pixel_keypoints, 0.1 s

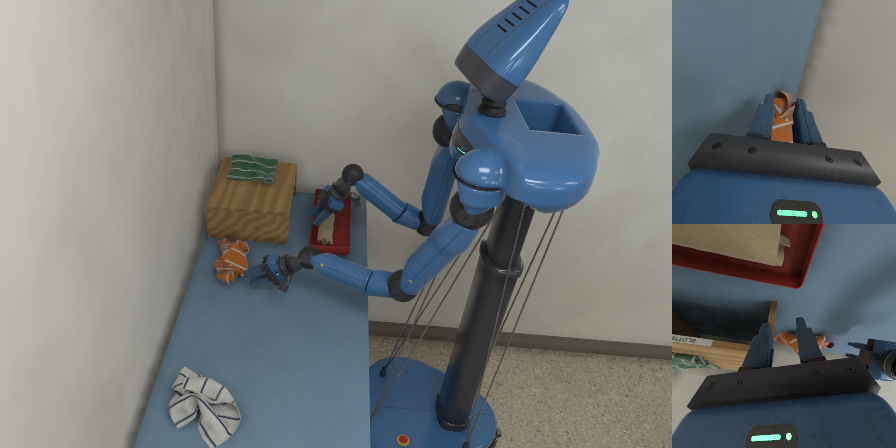R -71 -22 2161, -57 65 50, 26 72 -64, 34. L -283 178 1994, -89 32 32, -45 -73 -52, 28. Base. Camera 2245, 9 -80 -59

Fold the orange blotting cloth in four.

R498456500478481500481497500 L442561509407567509415582508 B500500500
